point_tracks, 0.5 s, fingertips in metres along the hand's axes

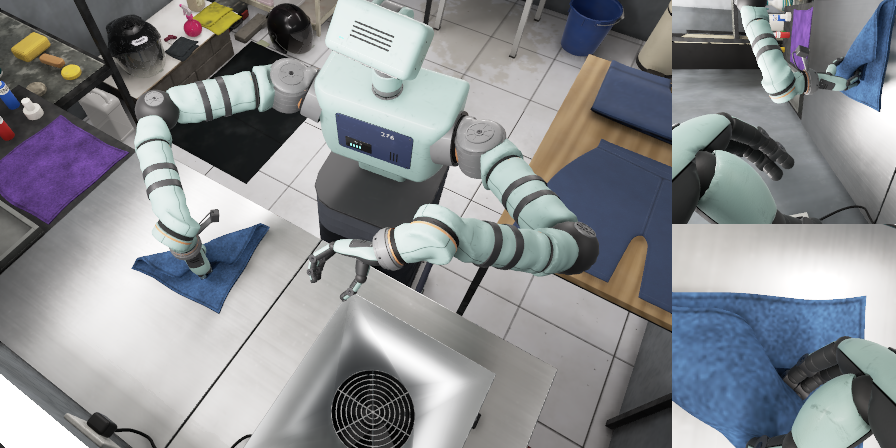R -315 75 1158, -21 -13 97, 26 95 19, 33, tips 12 15 105, 17 60 105, 3 61 105. L -8 101 817, -45 81 38, 80 55 -23, 43, tips 13 -11 104, 17 -67 105, 3 -67 105. Base. Camera 1051, -1 -53 -85
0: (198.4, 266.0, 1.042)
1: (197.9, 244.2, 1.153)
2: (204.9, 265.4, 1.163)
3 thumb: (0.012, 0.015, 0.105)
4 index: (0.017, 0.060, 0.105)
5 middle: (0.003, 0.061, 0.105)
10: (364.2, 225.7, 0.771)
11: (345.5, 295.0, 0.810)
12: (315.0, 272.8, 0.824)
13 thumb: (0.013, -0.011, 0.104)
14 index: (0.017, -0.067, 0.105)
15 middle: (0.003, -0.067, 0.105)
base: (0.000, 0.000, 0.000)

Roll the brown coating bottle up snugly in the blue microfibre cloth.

0: (202.3, 276.5, 1.041)
1: (199.6, 249.9, 1.146)
2: (204.8, 265.0, 1.159)
3 thumb: (0.013, 0.019, 0.104)
4 index: (0.018, 0.060, 0.105)
5 middle: (0.003, 0.062, 0.105)
10: (364.8, 226.1, 0.771)
11: (345.9, 295.3, 0.810)
12: (315.5, 273.2, 0.824)
14 index: (0.017, -0.068, 0.105)
